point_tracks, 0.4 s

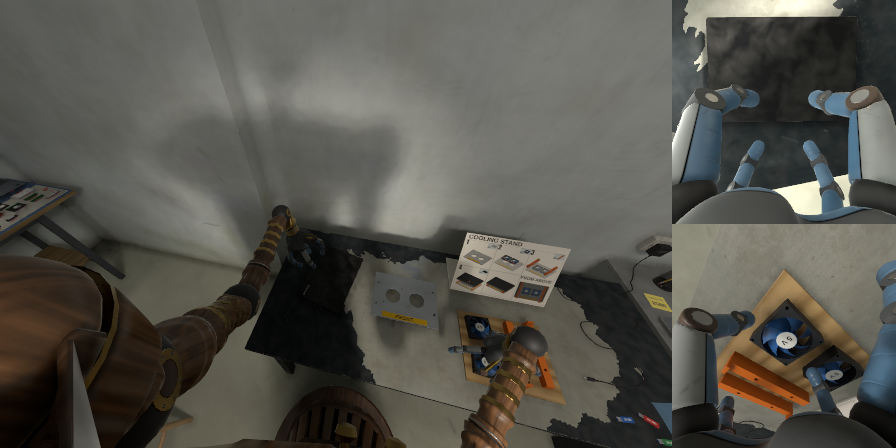R 589 523 855, 13 66 74, 28 -74 61, 114, tips 0 -67 179, 140 0 161, 0 67 179, -140 0 161. L -125 169 1120, 38 75 54, 28 47 -84, 100, tips 0 60 179, 59 0 179, 0 -59 179, -59 0 179. Base. Camera 1050, 0 -68 -73
0: (503.4, 353.4, 0.766)
1: (492.6, 381.4, 0.814)
2: (487.8, 341.9, 0.895)
3: (0.000, -0.067, 0.179)
4: (0.140, 0.000, 0.161)
5: (0.000, 0.067, 0.179)
6: (-0.140, 0.000, 0.161)
10: (298.4, 240.1, 1.054)
11: (312.2, 264.6, 1.069)
12: (307.6, 250.3, 1.170)
13: (0.000, 0.060, 0.179)
14: (0.059, 0.000, 0.179)
15: (0.000, -0.059, 0.179)
16: (-0.059, 0.000, 0.179)
base: (0.000, 0.000, 0.000)

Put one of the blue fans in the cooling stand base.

0: (497.2, 352.4, 0.799)
1: (488.0, 381.4, 0.840)
2: (483.1, 343.5, 0.927)
14: (0.060, 0.000, 0.179)
15: (0.000, -0.060, 0.179)
16: (-0.060, 0.000, 0.179)
